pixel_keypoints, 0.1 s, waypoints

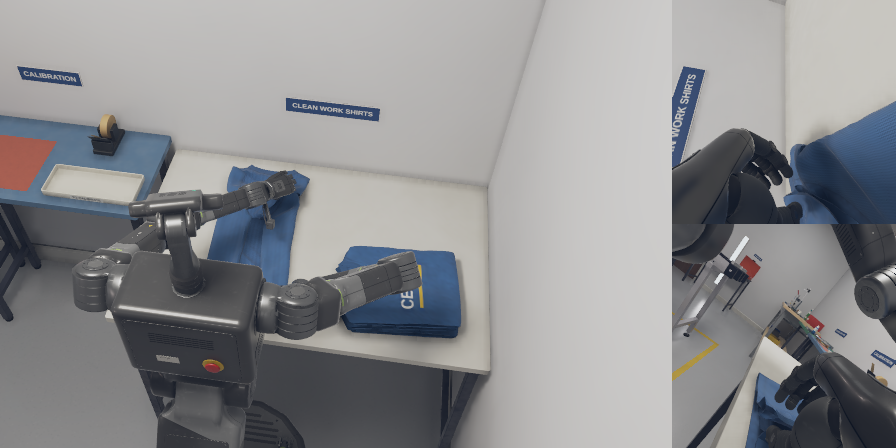R -289 257 1878, -52 50 69, -84 -43 -32, 25, tips 15 27 124, 21 67 125, 4 67 125, -13 68 122, -28 70 110. L -181 -107 2168, -18 2 98, -91 38 -17, 26, tips 15 -26 124, 21 -68 125, 4 -68 125, -12 -68 121, -28 -70 110. Base. Camera 2444, 4 -65 -76

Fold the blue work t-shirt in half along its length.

R419600492412635493395624493t500496500i500504500m500503500r500504500l500504500 L444441490434451491450441491t500505500i500496500m500496500r500496500l500496500 B500500500
